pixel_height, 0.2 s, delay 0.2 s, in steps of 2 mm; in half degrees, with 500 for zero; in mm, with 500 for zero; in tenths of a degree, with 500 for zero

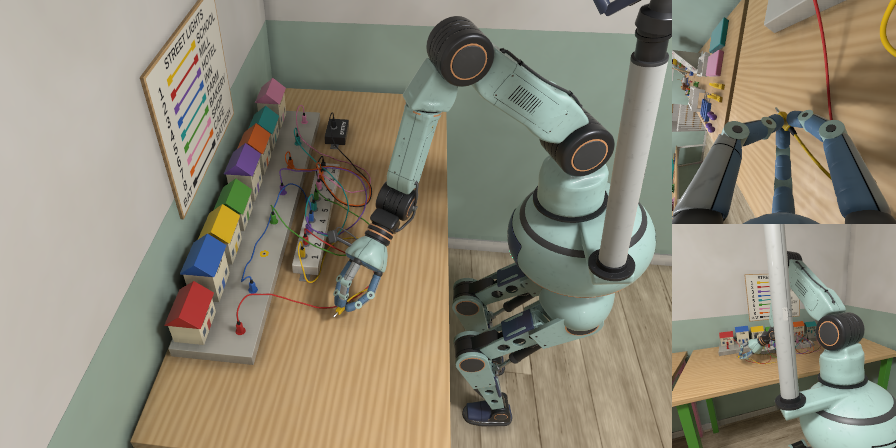R -2 974 773, -48 57 -67, 33 82 47, 8, tips 0 -9 146, 12 5 148, -12 5 148. Base. Camera 1790, -1 69 72, 100 2 0

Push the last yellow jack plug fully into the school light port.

R343300410500500500492t500499501i492500498m507500498 B500500500
